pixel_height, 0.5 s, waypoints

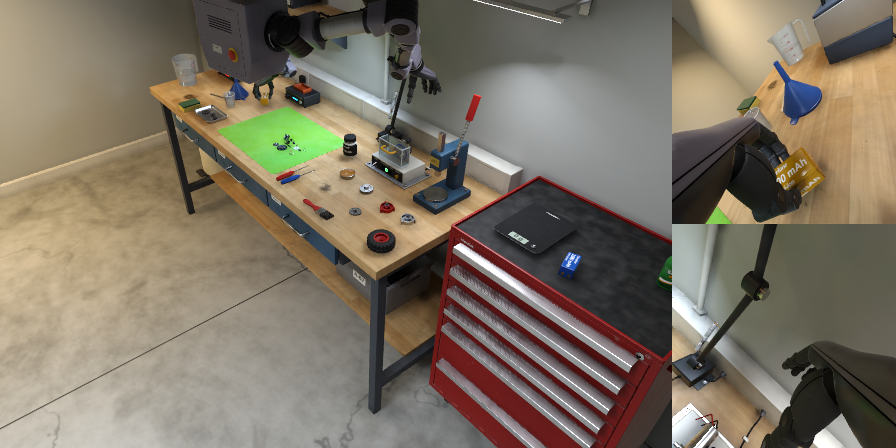R 291 842 1860, 0 100 0, 69 0 72, 96, tips 15 -12 123, 26 105 124, 5 106 125, -16 106 122, -40 102 103. L -387 1108 2478, 0 100 0, 99 0 -14, 33, tips 15 -22 124, 23 -70 125, 5 -69 125, -13 -69 122, -32 -66 110. Base. Camera 1152, -2 61 79, 100 3 0

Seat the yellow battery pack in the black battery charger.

R418094310 L266080124500553500485t502475493i499515496m500508498r500504499l500500500 B501500500
